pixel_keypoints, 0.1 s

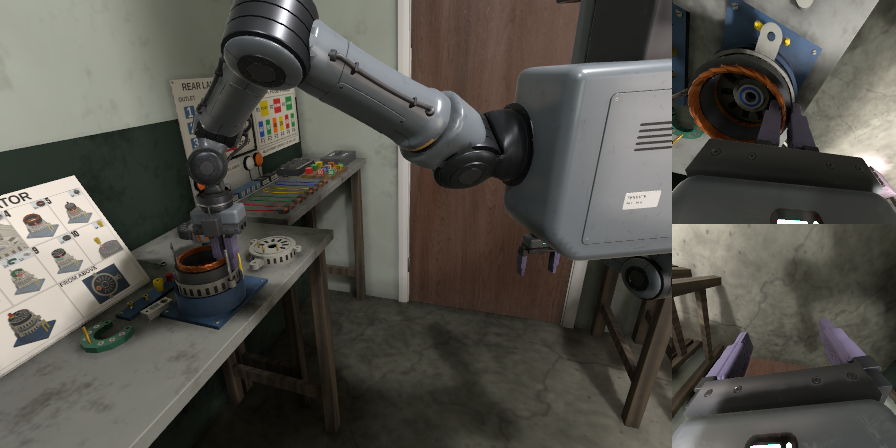R 658 150 1213, 7 92 38, -100 8 -3, 94. L -225 80 771, 7 92 38, 99 -2 -12, 16. Base. Camera 1288, -7 -92 -38

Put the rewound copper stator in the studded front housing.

R703517500 L380475500402555499381555501
